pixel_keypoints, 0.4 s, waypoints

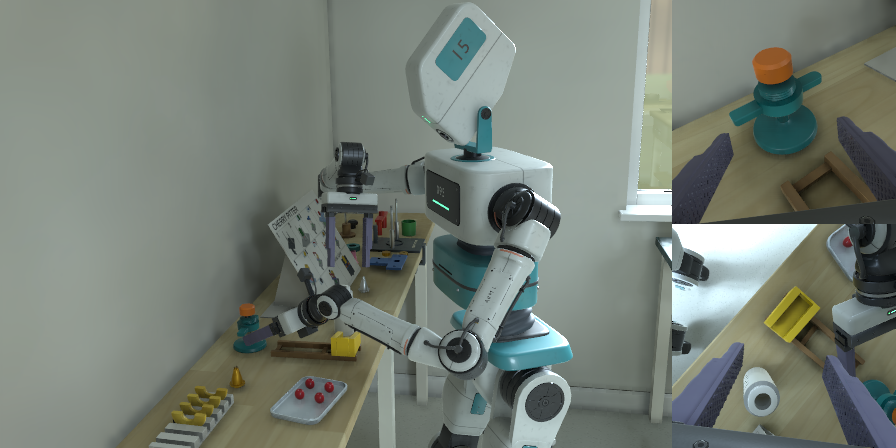R 30 92 1696, -2 100 -3, -94 -3 -34, 78. L -167 259 1694, -64 36 68, 66 -22 72, 103. Base. Camera 739, -4 -96 -26

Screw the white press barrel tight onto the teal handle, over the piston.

R503511523521574547488585540 L459640500 B500500500
